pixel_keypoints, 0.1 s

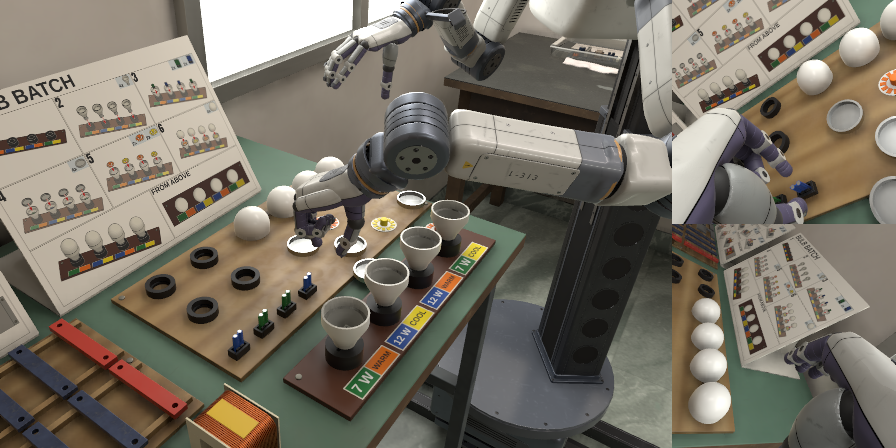R 47 -255 1065, -31 87 39, -83 -5 -55, 96, tips 15 -12 123, 21 106 124, 4 106 125, -13 107 122, -28 104 102. L -11 25 769, -6 82 57, 88 32 -36, 12, tips 15 -27 124, 15 -64 125, 7 -44 74, -10 -40 66, -21 -39 59. Base. Camera 1358, 1 -84 -55

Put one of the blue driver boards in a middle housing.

R546200500548304500498287500t500500500 L479433509482550510468539508t501495499i501505499m500500499r500500499l500500500 B500500500
